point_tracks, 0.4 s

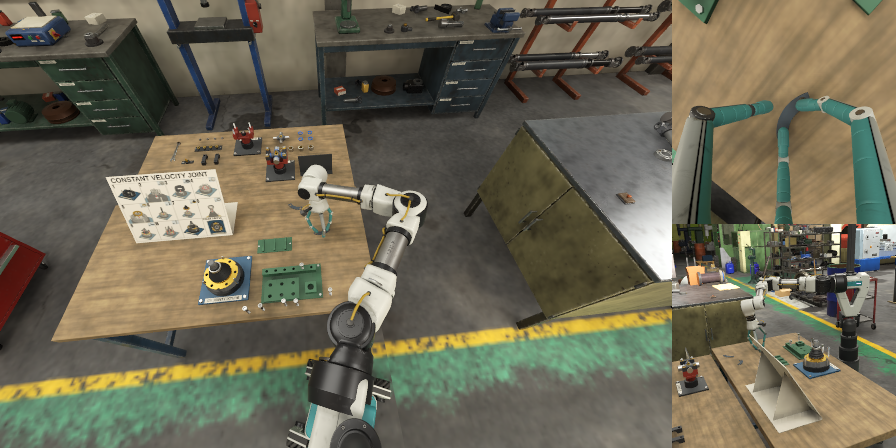R -62 35 1144, 5 71 70, -26 -67 70, 35, tips 0 -23 199, 21 12 200, -22 12 200. Base. Head -76 56. Camera 987, 0 -56 -83
0: (318.7, 211.0, 1.060)
1: (322.7, 235.0, 1.125)
2: (319.9, 226.6, 1.163)
3: (0.000, -0.023, 0.199)
4: (0.021, 0.012, 0.200)
5: (-0.022, 0.012, 0.200)
base: (0.000, 0.000, 0.000)
head: (-1.325, 0.977)

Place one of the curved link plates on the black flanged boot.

0: (318.7, 209.7, 1.055)
1: (322.8, 234.1, 1.119)
2: (319.9, 225.3, 1.159)
3: (0.000, -0.023, 0.200)
4: (0.018, 0.018, 0.200)
5: (-0.019, 0.019, 0.201)
